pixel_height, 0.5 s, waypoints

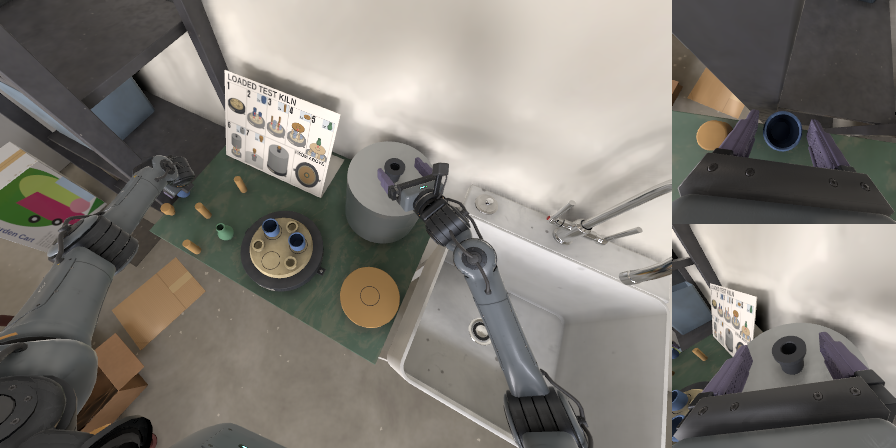R 164 575 409, -31 32 90, 95 0 33, 94. L -556 815 510, -50 82 28, 49 0 87, 68. Base. Head 20 66. Camera 860, 0 91 41, 100 0 0

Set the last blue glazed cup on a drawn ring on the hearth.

R399169285 L177185045500500500474 B500500500 E499500
